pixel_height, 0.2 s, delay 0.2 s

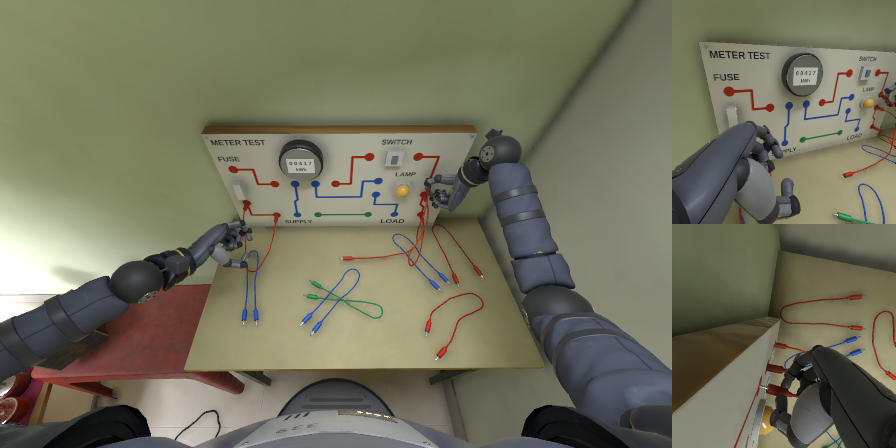R 253 499 510, -73 52 44, 50 85 -17, 2, tips 20 34 106, 19 56 108, 6 45 63, -10 43 56, -22 42 51. L -202 503 325, 67 72 19, 0 26 -97, 16, tips 17 -25 106, 17 -69 108, 7 -43 74, -10 -40 66, -21 -39 60. Base. Head 0 52. Camera 695, 0 78 62, 100 0 0

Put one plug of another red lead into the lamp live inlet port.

R426189203500500500498t502508496i501491496m500500500r500500500l501499500 L251247192500500500501i500500500m500500499r500500500l500500500 B500500500 E500500
